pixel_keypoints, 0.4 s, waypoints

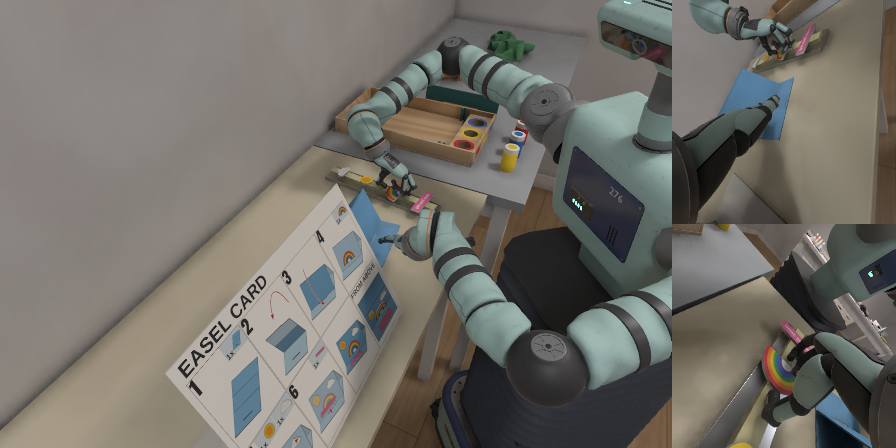R 153 -81 1195, 0 76 65, 83 36 -42, 31, tips 13 9 91, 13 69 91, 5 37 62. L 145 96 972, 2 79 62, 42 55 -72, 24, tips 46 -87 62, 22 -120 82, 4 -129 86. Base. Camera 737, 0 -76 -65

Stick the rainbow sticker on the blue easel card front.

R562394500551449498564456503t501509499i500494499m500500500 L571500501572575503563559498t500500500i499500500m500501500 B500500500
